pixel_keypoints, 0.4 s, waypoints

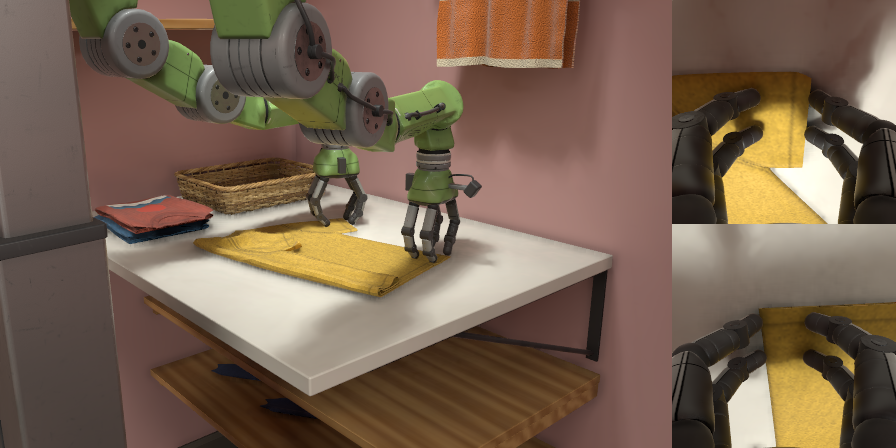R 171 46 1224, 1 96 27, -61 22 -76, 35, tips 19 -25 147, 18 26 146, -18 25 146, -18 -25 147. L 1 -14 1443, 1 96 27, 96 -9 27, 40, tips 18 28 147, 18 -28 147, -18 -27 146, -18 28 146. Base. Camera 1193, -1 -96 -27

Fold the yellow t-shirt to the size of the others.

R594441498598534495586544501t500506500i500496501m500496501r500505500 L498408500510490499487492501t500495500i500505500m500505500r500495500
